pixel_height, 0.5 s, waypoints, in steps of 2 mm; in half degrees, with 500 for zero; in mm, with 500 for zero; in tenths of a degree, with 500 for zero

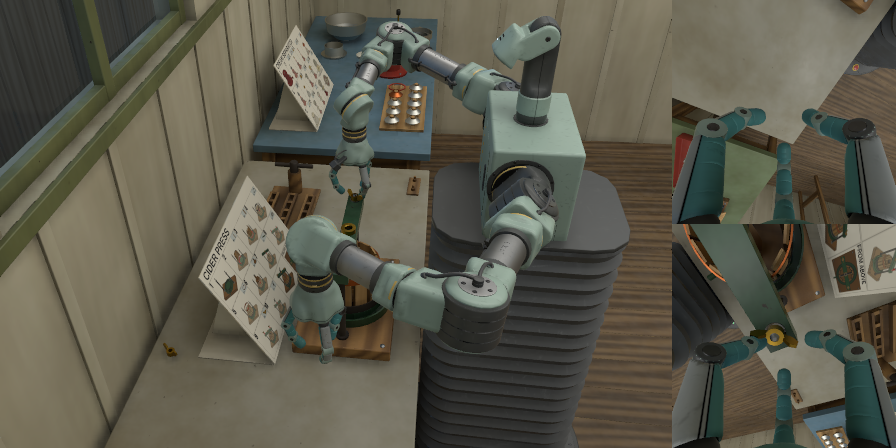R 29 933 1408, 2 100 -1, -45 2 89, 51, tips 0 -30 146, 31 17 147, -30 18 147. L -53 880 821, 0 100 -1, 66 1 75, 48, tips 0 32 146, 28 -16 146, -27 -16 146. Base. Camera 1926, -1 60 80, 100 2 0

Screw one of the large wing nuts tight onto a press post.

R354168526500500499498t500498500i498499500m502498500 L336381505496420498496t500498500i498501501m501501500 B500501501
